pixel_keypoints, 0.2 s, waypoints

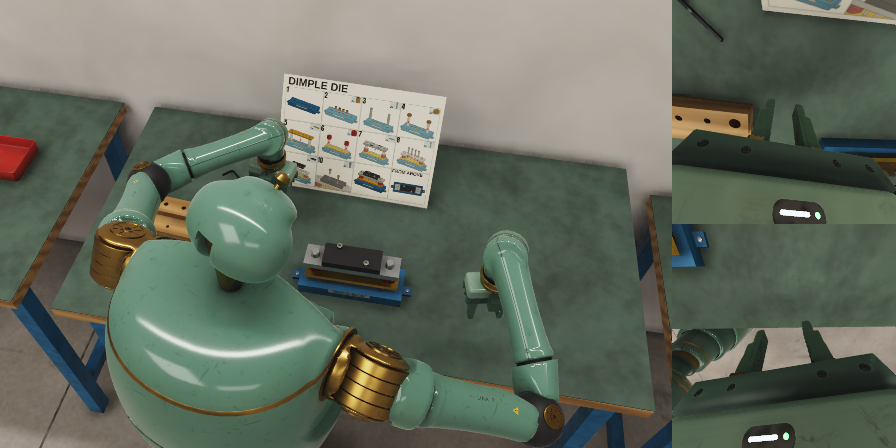R 311 184 1350, 0 61 79, 100 -2 2, 49. L -153 -72 1650, 0 62 79, 93 28 -22, 26. Base. Camera 1352, 0 -61 -79

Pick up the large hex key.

R658583500 L426401517439449519421448514 B500500500
